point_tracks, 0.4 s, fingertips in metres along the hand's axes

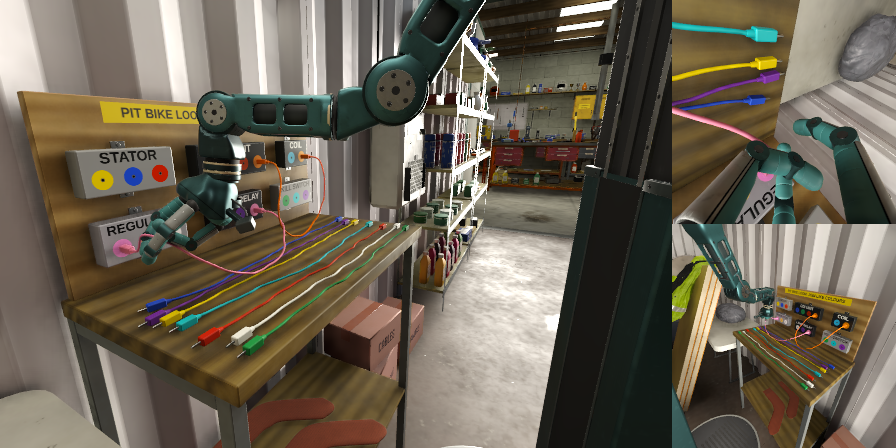R -276 49 517, -61 76 -21, -58 -61 -54, 32, tips 0 30 107, 19 11 152, -19 11 153. Base. Camera 267, -2 -96 -27
0: (209.7, 196.5, 0.542)
1: (170.5, 263.7, 0.532)
2: (141.3, 244.8, 0.503)
3 thumb: (0.000, 0.030, 0.107)
4 index: (0.019, 0.011, 0.152)
5 middle: (-0.019, 0.011, 0.153)
base: (0.000, 0.000, 0.000)

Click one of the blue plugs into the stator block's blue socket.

0: (216.7, 194.7, 0.549)
1: (178.1, 260.9, 0.539)
2: (149.6, 242.1, 0.511)
3 thumb: (0.000, 0.030, 0.106)
